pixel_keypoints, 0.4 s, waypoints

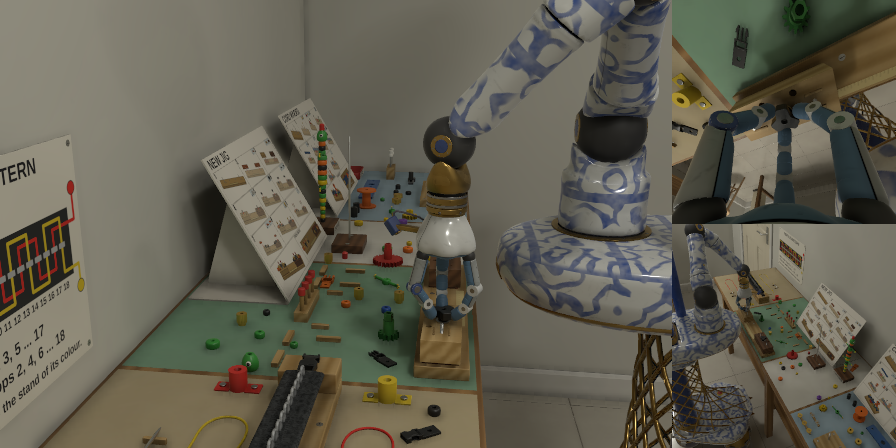R 161 126 1095, 0 96 27, 91 -12 41, 24, tips 0 -19 146, 17 10 147, -18 11 147. Base. Camera 503, -1 -96 -27

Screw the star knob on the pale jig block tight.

R608495496596614494614604499t500501500i500500500m501498499 B500500500
